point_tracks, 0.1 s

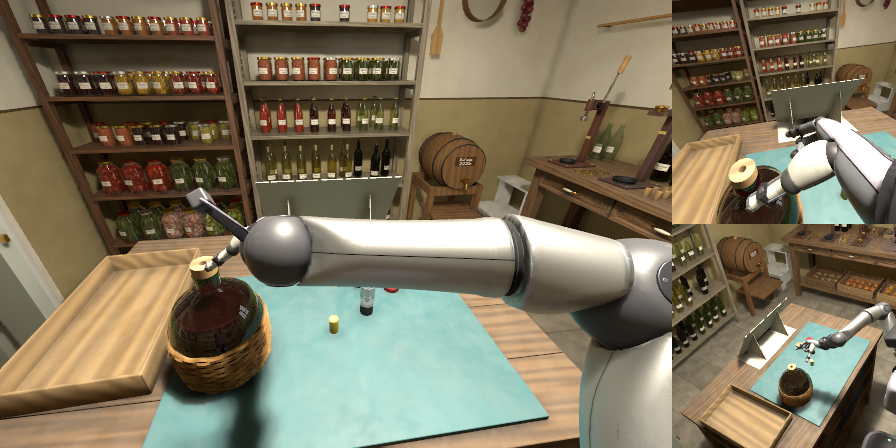R -160 37 441, -77 37 52, 35 -44 83, 60, tips 13 -10 103, 13 89 104, 5 36 62, -9 34 56. Base. Camera 536, 0 -88 -48
0: (284.4, 217.7, 0.379)
1: (215.3, 261.0, 0.408)
2: (248.6, 234.6, 0.475)
3: (0.013, -0.010, 0.103)
4: (0.013, 0.089, 0.104)
5: (0.005, 0.036, 0.062)
6: (-0.009, 0.034, 0.056)
base: (0.000, 0.000, 0.000)

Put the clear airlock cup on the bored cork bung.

0: (327.5, 228.3, 0.386)
1: (258.0, 267.8, 0.421)
2: (287.0, 241.7, 0.486)
3: (0.013, -0.011, 0.103)
4: (0.012, 0.089, 0.104)
5: (0.005, 0.036, 0.063)
